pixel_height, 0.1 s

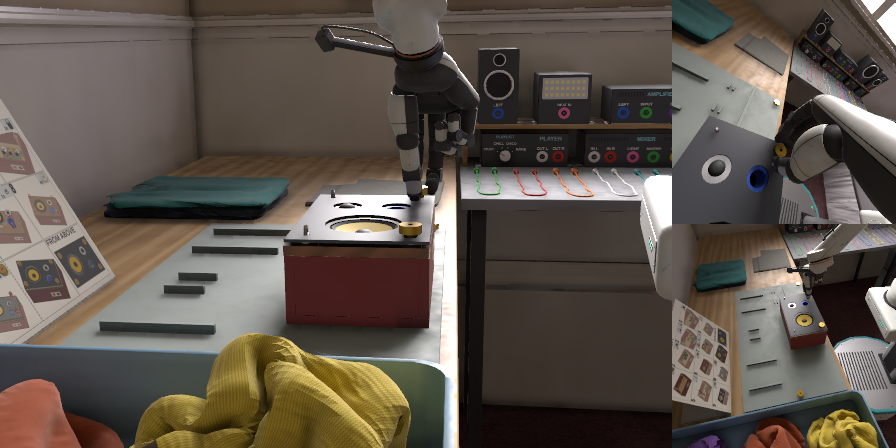R 115 210 1144, 1 100 -1, 35 0 94, 26, tips 21 43 176, 34 90 178, 8 90 177, -14 58 87, -32 58 76. Base. Camera 347, 0 23 97, 100 2 0

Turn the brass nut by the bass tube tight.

R418182137500449501500t500500500i500500500m501501501r499499504l502497505 B500500500
